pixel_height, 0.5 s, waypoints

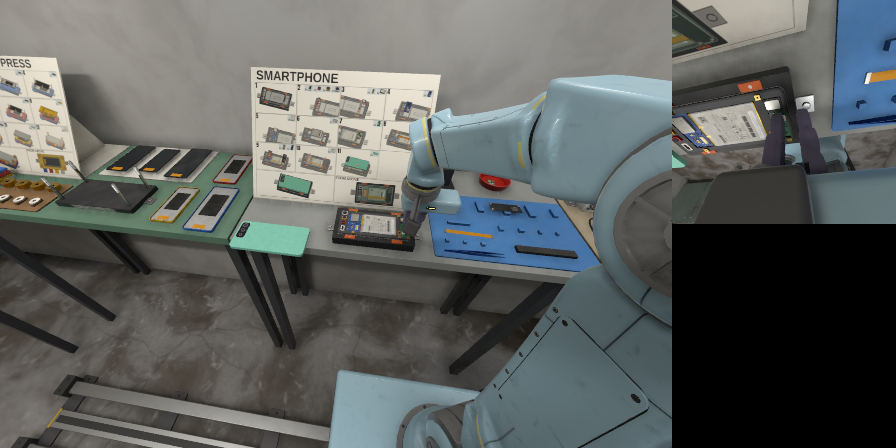R 158 389 382, 0 100 6, 99 1 -13, 13. Base. Head 8 46. Camera 427, 0 72 70, 100 0 0

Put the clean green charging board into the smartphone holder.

R420213063498518500500 B500500500
